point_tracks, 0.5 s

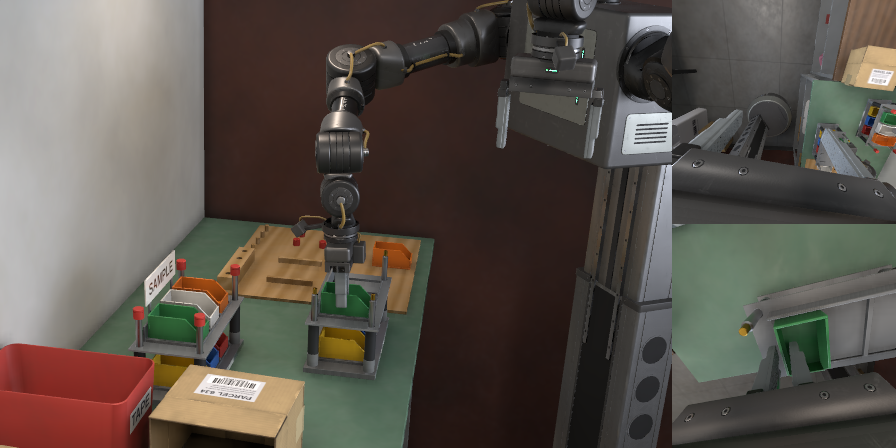R 12 142 1727, 2 95 31, 15 -31 94, 17. L 294 -113 1271, -4 94 33, -95 -14 29, 110. Base. Camera 840, 4 -94 -33
0: (340.0, 237.9, 1.690)
1: (340.0, 301.0, 1.710)
2: (342.7, 293.6, 1.744)
10: (554.0, 57.0, 1.232)
11: (497.7, 137.4, 1.290)
12: (591.3, 148.0, 1.252)
base: (0.000, 0.000, 0.000)

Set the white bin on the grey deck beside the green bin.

0: (341.5, 218.8, 1.683)
1: (341.4, 282.4, 1.702)
2: (344.1, 275.3, 1.737)
10: (554.0, 56.9, 1.232)
11: (497.8, 137.3, 1.290)
12: (591.4, 147.9, 1.252)
